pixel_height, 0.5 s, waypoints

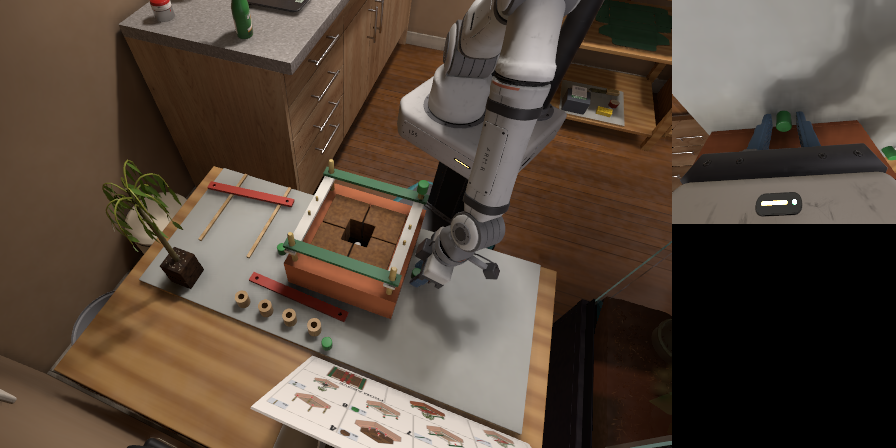R 172 767 402, -28 95 11, -37 0 -93, 34. Camera 797, -1 82 57, 100 1 0

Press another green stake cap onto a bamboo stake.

R418272030500500500466
